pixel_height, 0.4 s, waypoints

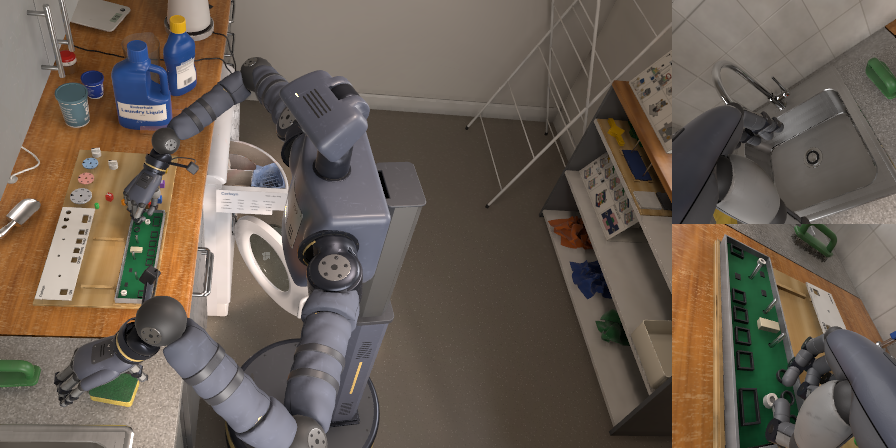R -342 1391 1152, -6 99 -10, -46 -12 -88, 5, tips 18 33 107, 18 62 108, 6 43 74, -10 40 66, -21 39 60. L -253 1028 496, 0 100 0, 99 0 17, 96, tips 15 12 123, 21 -106 124, 4 -106 125, -13 -107 122, -28 -104 102. Base. Camera 1431, 10 76 65, 99 -13 0

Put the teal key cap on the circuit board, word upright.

R145214055500500500501t500500500i500500500m500500500l500500500 L104379402 B500500500
